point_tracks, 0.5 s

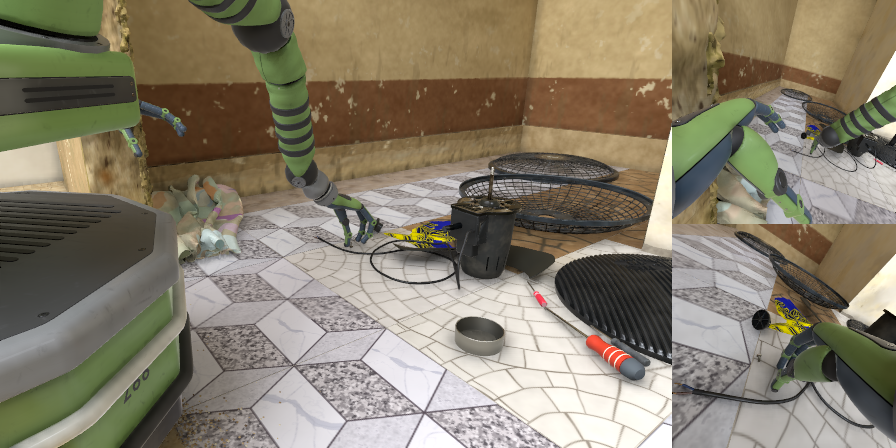R 34 46 1190, 10 90 43, 91 -26 32, 23, tips 19 38 147, 23 71 144, 6 79 144. L -391 -185 991, 75 65 6, -39 52 -76, 118, tips 15 27 141, 23 -110 144, 6 -110 144. Camera 452, 0 -95 -33
0: (343.7, 198.9, 1.138)
1: (340.5, 242.5, 1.183)
2: (355.1, 238.2, 1.197)
3: (0.019, 0.038, 0.147)
4: (0.023, 0.071, 0.144)
5: (0.006, 0.079, 0.144)
10: (116.3, 103.1, 0.984)
11: (136.1, 151.7, 0.939)
12: (179.0, 128.4, 1.044)
13: (0.015, 0.027, 0.141)
14: (0.023, -0.110, 0.144)
15: (0.006, -0.110, 0.144)

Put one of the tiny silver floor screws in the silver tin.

0: (342.7, 195.1, 1.133)
1: (339.3, 239.1, 1.177)
2: (353.8, 234.9, 1.192)
5: (0.006, 0.080, 0.144)
10: (116.3, 103.1, 0.984)
11: (136.0, 151.7, 0.939)
12: (179.0, 128.4, 1.044)
